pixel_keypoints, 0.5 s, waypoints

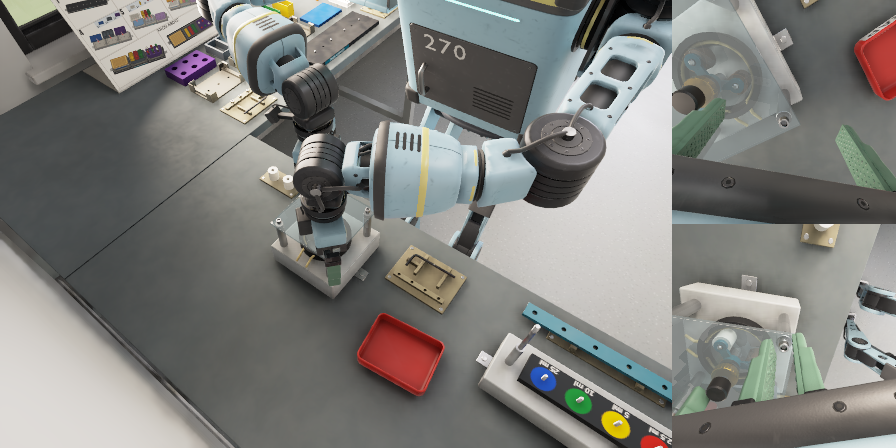R -35 -89 872, 3 60 80, 27 -77 57, 18. L -14 46 771, 3 60 80, 18 79 -59, 110. Base. Camera 781, -3 -60 -80

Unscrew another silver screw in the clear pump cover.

R477363499480438505484426493 L488473501495557529489518474 B500500500
